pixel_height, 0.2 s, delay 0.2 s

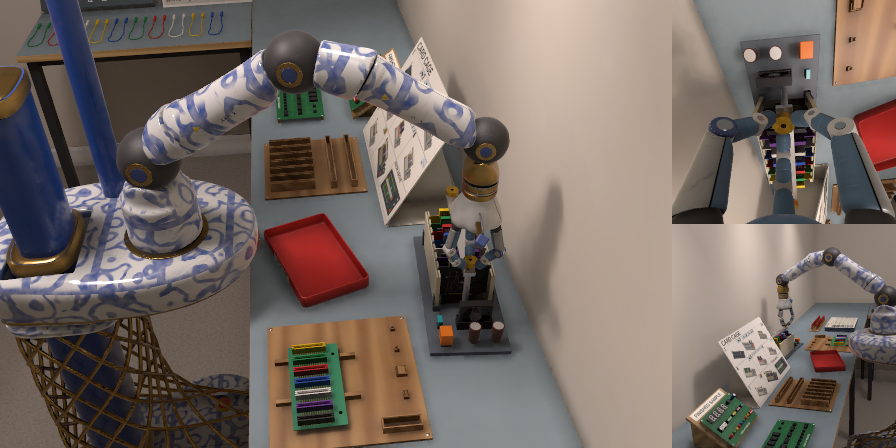R 217 854 951, -1 100 0, -83 -1 56, 20, tips 0 -18 146, 16 8 145, -16 8 146. Base. Camera 1003, -2 63 78, 100 3 0

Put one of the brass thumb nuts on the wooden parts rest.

R460261165500517500485t500507497i492496496m508495496 B500500500
